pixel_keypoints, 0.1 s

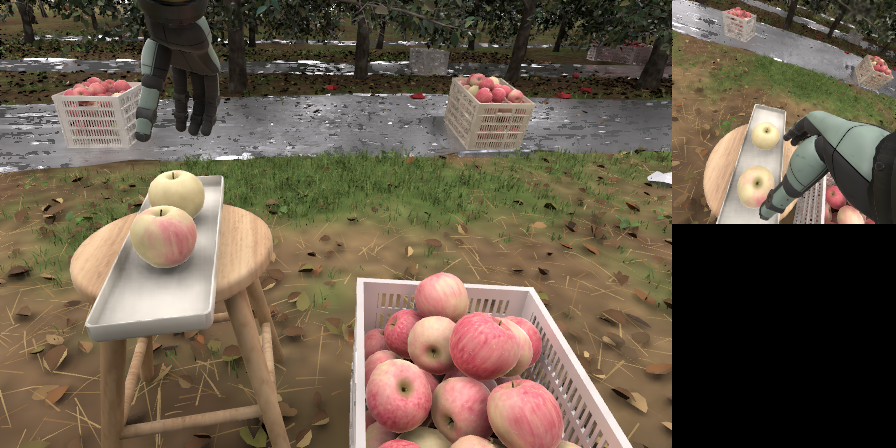R -206 -120 490, -27 91 31, 7 -31 95, 94, tips 15 -8 124, 21 101 125, 4 101 125, -13 102 122. Camera 777, 3 -88 -48

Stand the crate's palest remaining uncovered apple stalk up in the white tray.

done
